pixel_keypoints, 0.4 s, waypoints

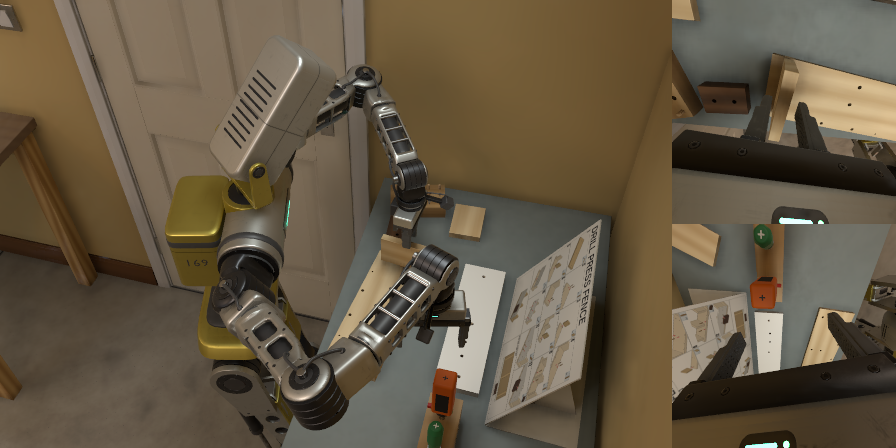R 175 214 1340, 5 69 72, -100 1 6, 104. L 179 34 1765, 5 69 73, -40 68 -61, 30. Base. Camera 1445, -5 -69 -73

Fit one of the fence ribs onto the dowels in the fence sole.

R596612500 L573467500570524506573516495 B500500500
